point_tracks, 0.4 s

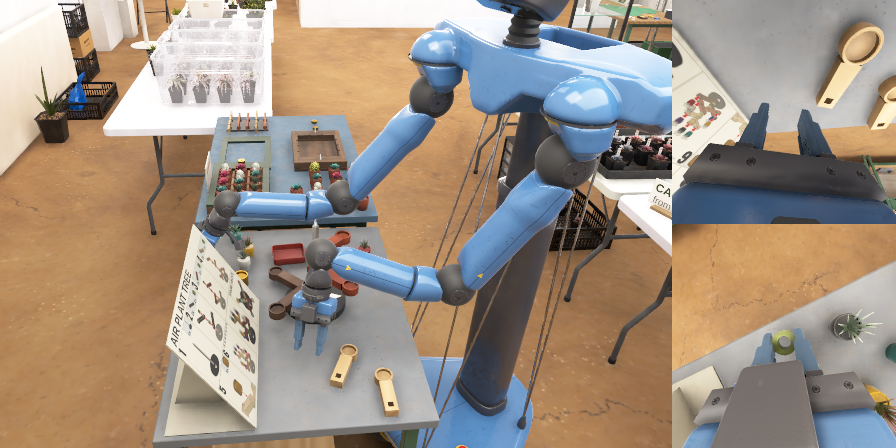R -405 100 1576, -49 69 53, 17 -52 84, 30. L -63 285 1242, -14 97 22, 95 19 -25, 42. Base. Camera 989, 2 -85 -53
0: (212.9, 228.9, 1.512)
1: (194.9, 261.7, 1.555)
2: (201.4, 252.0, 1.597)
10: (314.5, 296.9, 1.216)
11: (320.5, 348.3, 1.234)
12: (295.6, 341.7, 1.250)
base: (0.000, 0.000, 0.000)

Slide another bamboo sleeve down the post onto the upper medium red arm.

0: (232.6, 217.0, 1.483)
1: (215.1, 252.9, 1.518)
2: (216.4, 244.9, 1.551)
10: (314.6, 296.8, 1.216)
11: (320.5, 348.3, 1.234)
12: (295.7, 341.7, 1.250)
